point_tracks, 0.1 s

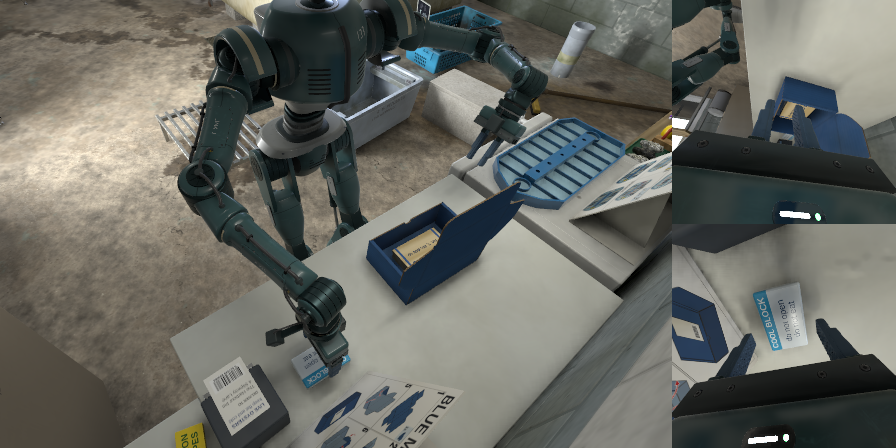R -31 256 751, -4 64 77, -55 -66 51, 85. L 370 -173 977, -42 78 46, 61 62 -49, 26. Base. Camera 802, 4 -64 -77
0: (320.3, 324.5, 0.659)
1: (333.9, 372.5, 0.724)
2: (306.2, 329.2, 0.778)
10: (504.8, 115.3, 0.922)
11: (483.0, 161.8, 0.966)
12: (469.0, 152.5, 0.989)
base: (0.000, 0.000, 0.000)

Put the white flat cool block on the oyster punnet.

0: (320.0, 330.5, 0.679)
1: (333.2, 376.9, 0.744)
2: (306.6, 334.2, 0.798)
10: (504.9, 115.3, 0.922)
11: (483.0, 161.9, 0.966)
12: (469.0, 152.5, 0.989)
